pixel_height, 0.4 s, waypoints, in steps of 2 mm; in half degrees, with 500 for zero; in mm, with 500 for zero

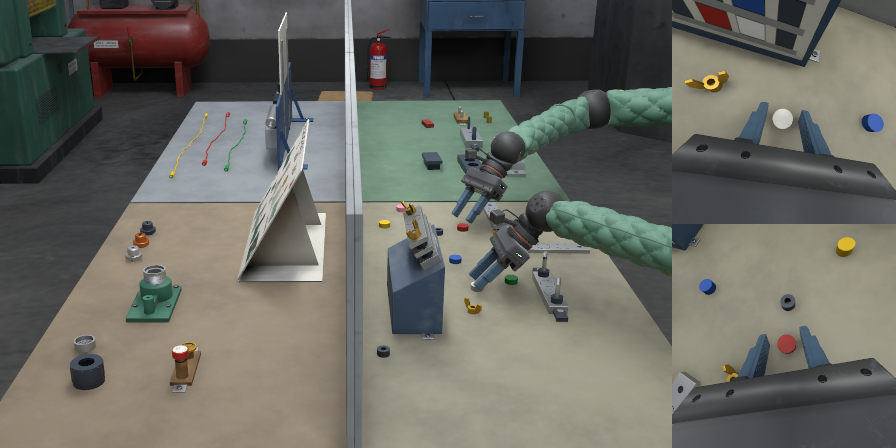R 322 809 2052, -57 73 -38, -56 0 83, 43. L 306 823 1706, -67 74 -3, -4 0 100, 44. Camera 1730, 0 38 93, 100 1 0

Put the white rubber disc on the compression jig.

R463214461 L477281449500500500500
